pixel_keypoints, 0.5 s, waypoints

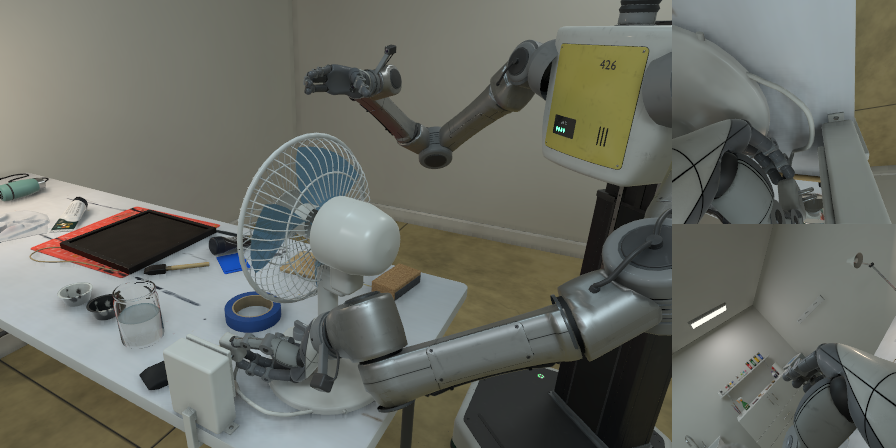R 7 -297 988, -6 47 -88, -98 -19 -4, 104, tips 9 -10 133, 25 112 135, 7 113 135, -11 113 131. L -142 198 719, -96 -9 25, -13 -68 -72, 35, tips 14 -25 134, 26 -74 135, 7 -78 135, -11 -47 60. Camera 539, -1 -92 -39

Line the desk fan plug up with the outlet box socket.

R505275500530299500474282500 L478707501403676513408701491t503473492i498513497m499513496r500501500
